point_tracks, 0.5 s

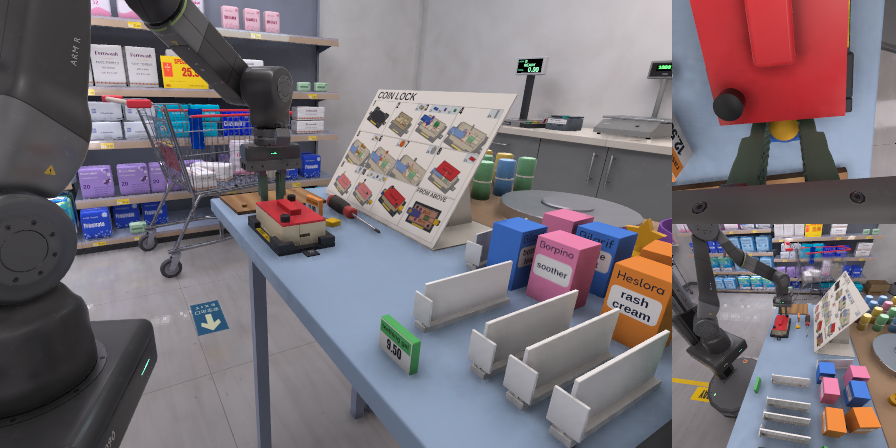R -131 -42 796, -3 94 33, -88 14 -45, 22. Base. Camera 266, 3 -94 -33
0: (269.7, 143.3, 0.756)
1: (281.0, 201.3, 0.805)
2: (261.6, 203.5, 0.786)
base: (0.000, 0.000, 0.000)

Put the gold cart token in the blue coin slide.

0: (269.6, 143.4, 0.756)
1: (284.5, 201.0, 0.809)
2: (257.7, 204.1, 0.783)
